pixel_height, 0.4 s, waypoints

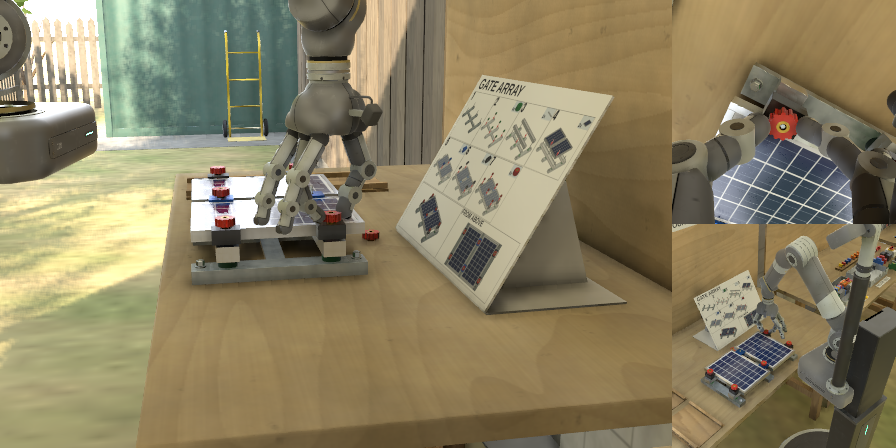R -10 249 1081, 0 100 0, -81 0 -58, 22, tips 0 -24 175, 30 95 176, 0 21 178, -30 95 176. Base. Camera 348, 0 25 97, 100 1 0

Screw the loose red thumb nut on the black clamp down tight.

R328192116500480500507t500495500i500506497m500505500r500505497 B500500500
